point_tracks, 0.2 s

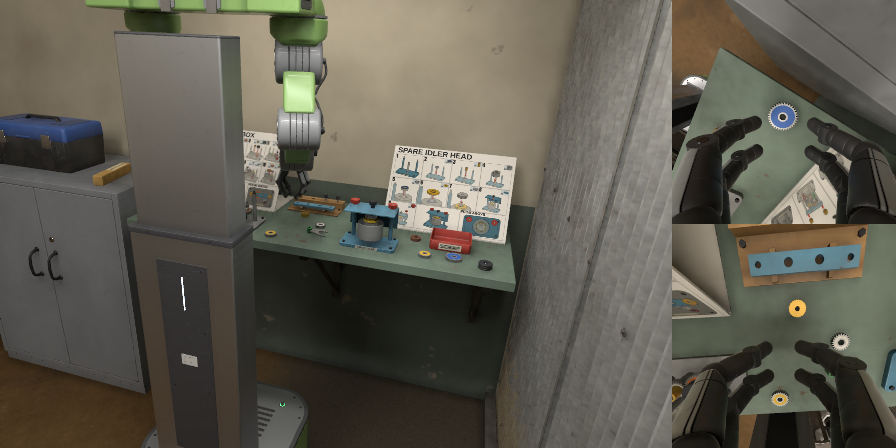R -151 -108 1643, -4 92 38, 94 16 -29, 24, tips 18 -20 147, 18 20 147, -18 20 146, -18 -20 146. L -650 -148 1721, -4 93 37, -23 -37 90, 50, tips 18 33 146, 18 -33 146, -18 -32 146, -18 33 146. Base. Camera 626, 4 -93 -37
0: (292.6, 159.2, 1.598)
1: (286.7, 191.5, 1.650)
2: (298.0, 193.3, 1.637)
3: (0.018, -0.020, 0.147)
4: (0.018, 0.020, 0.147)
5: (-0.018, 0.020, 0.146)
6: (-0.018, -0.020, 0.146)
10: (155.9, 151.1, 1.676)
11: (160.3, 180.3, 1.752)
12: (158.3, 185.8, 1.690)
13: (0.018, 0.033, 0.146)
14: (0.018, -0.033, 0.146)
15: (-0.018, -0.032, 0.146)
16: (-0.018, 0.033, 0.146)
base: (0.000, 0.000, 0.000)

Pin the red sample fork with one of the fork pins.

0: (301.9, 157.3, 1.639)
1: (296.3, 188.5, 1.694)
2: (306.8, 190.6, 1.677)
10: (155.9, 151.4, 1.676)
11: (160.1, 180.6, 1.752)
12: (158.2, 186.2, 1.689)
15: (-0.018, -0.033, 0.146)
